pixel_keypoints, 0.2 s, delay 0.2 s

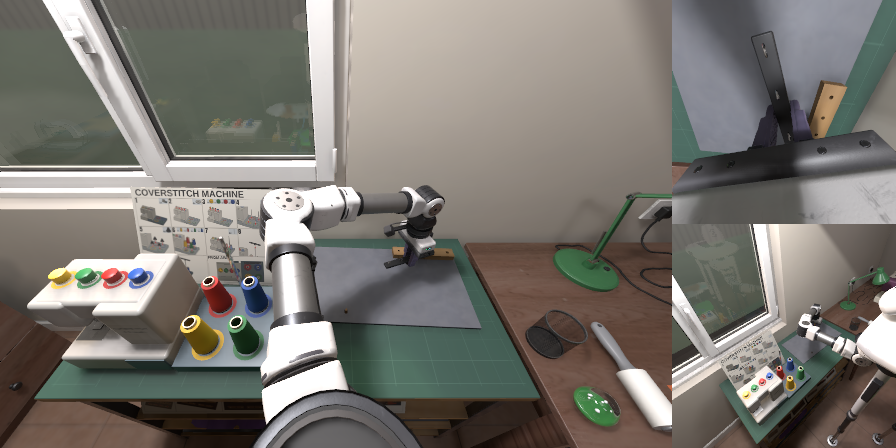R 229 110 758, 1 74 67, -33 -63 70, 19. Base. Head 0 42. Camera 660, 0 -74 -67

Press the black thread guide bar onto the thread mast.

R555491429551541444547533428 B500500500
